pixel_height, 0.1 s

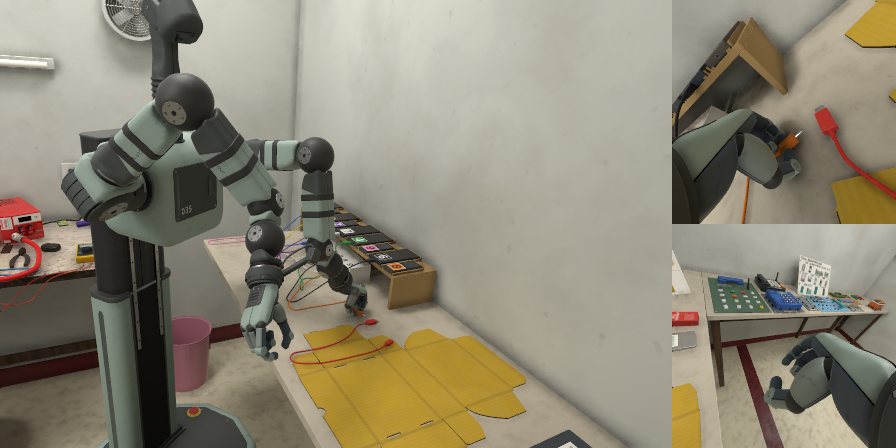R -56 445 603, 45 87 -21, -41 -1 -91, 11, tips 14 23 91, 15 56 92, 5 36 62, -8 34 55. L 108 650 1080, 9 99 -8, -65 0 -76, 1, tips 15 -28 90, 16 -46 91, 6 -36 60, -8 -34 53. Base. Camera 647, 3 33 94, 100 -8 0

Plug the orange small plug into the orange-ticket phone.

R280354202500500500501t500500500i500500500m500500500r500500499 L356314000500500500499t501496499i501503499m500500497r500500498
